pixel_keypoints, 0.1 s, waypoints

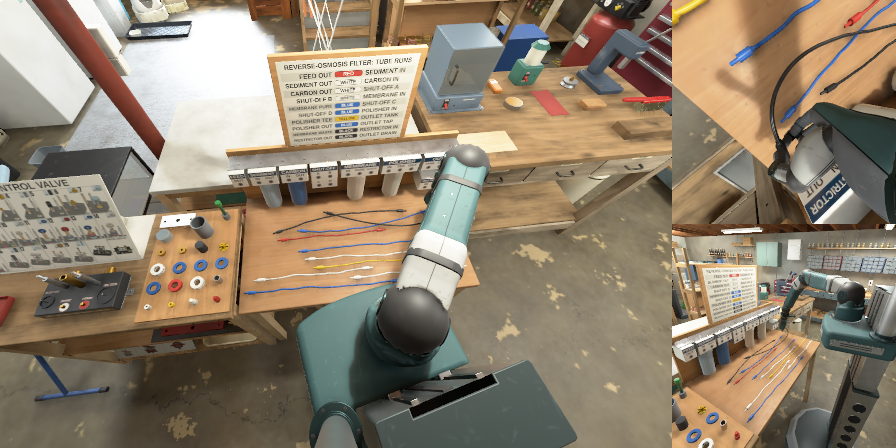R 453 -103 1124, 69 2 72, -67 38 63, 2, tips 19 33 107, 19 55 109, 6 45 63. Base. Head -18 58. Camera 980, 0 -53 -85

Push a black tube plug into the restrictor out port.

R592455511603456518601459510t498504496i502488492m500500499 B500500500 E497498
